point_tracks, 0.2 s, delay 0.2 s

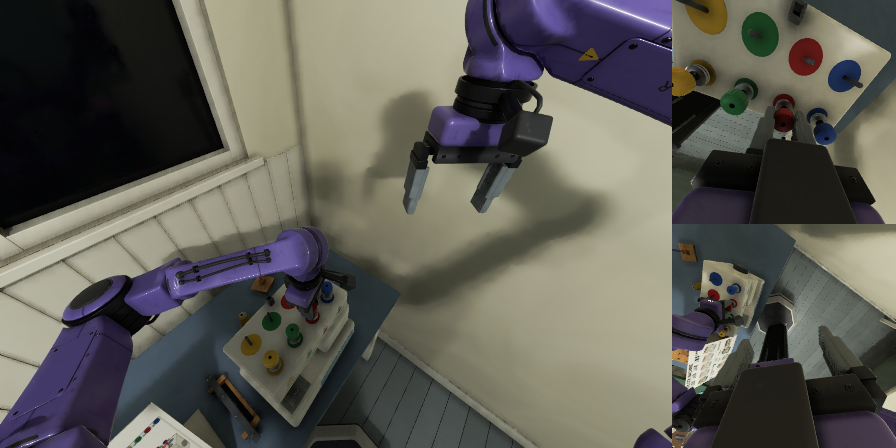R 160 -33 326, 0 73 68, 100 -2 2, 94. L -61 198 537, 0 73 68, 37 -63 68, 28. Base. Camera 1520, 0 -73 -68
0: (481.5, 112.7, 0.244)
1: (405.7, 201.2, 0.325)
2: (483.1, 199.9, 0.328)
10: (305.1, 277.2, 0.455)
11: (313.8, 297.0, 0.553)
12: (305.0, 314.6, 0.521)
base: (0.000, 0.000, 0.000)

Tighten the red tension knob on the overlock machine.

0: (480.7, 112.7, 0.245)
1: (405.3, 201.0, 0.326)
2: (482.5, 199.7, 0.328)
10: (305.1, 277.1, 0.455)
11: (314.7, 294.8, 0.558)
12: (303.9, 317.0, 0.517)
